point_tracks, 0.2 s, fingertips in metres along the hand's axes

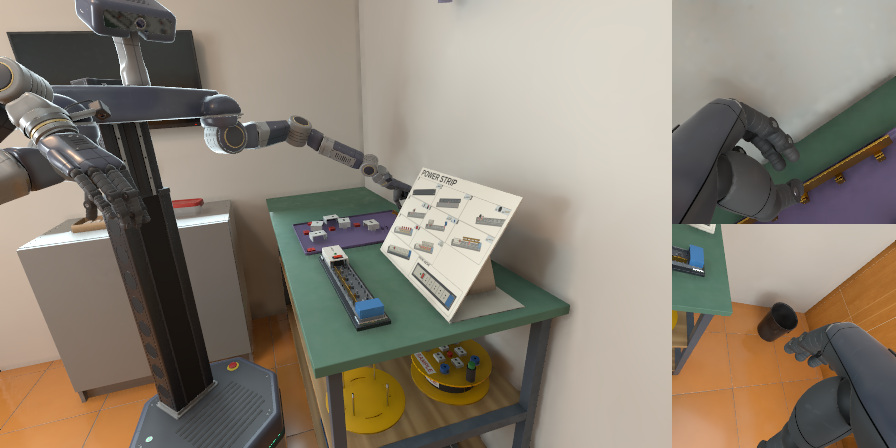R -367 -15 546, 6 94 33, 93 6 -35, 96, tips 15 -12 123, 21 106 124, 4 106 125, -13 107 122, -28 104 102. L 283 -65 1341, 21 91 36, -94 28 -17, 15, tips 15 -32 124, 24 -62 126, 6 -61 125, -10 -40 66, -21 -39 60. Base. Camera 454, -6 -94 -33
0: (92.1, 140.3, 0.507)
1: (90.8, 212.6, 0.566)
2: (139.5, 216.0, 0.525)
3 thumb: (0.015, -0.012, 0.123)
4 index: (0.021, 0.106, 0.124)
5 middle: (0.004, 0.106, 0.125)
6 ring: (-0.013, 0.107, 0.122)
7 little: (-0.028, 0.104, 0.102)
10: (400.3, 179.0, 1.297)
11: (400.5, 208.3, 1.338)
12: (408.1, 206.0, 1.344)
13 thumb: (0.015, -0.032, 0.124)
14 index: (0.024, -0.062, 0.126)
15 middle: (0.006, -0.061, 0.125)
16 ring: (-0.010, -0.040, 0.066)
17 little: (-0.021, -0.039, 0.060)
base: (0.000, 0.000, 0.000)

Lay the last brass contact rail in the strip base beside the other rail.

0: (92.0, 140.3, 0.507)
1: (90.7, 212.6, 0.566)
2: (139.4, 216.0, 0.525)
10: (400.2, 178.8, 1.296)
11: (400.4, 208.1, 1.337)
12: (408.1, 205.8, 1.343)
16 ring: (-0.010, -0.040, 0.065)
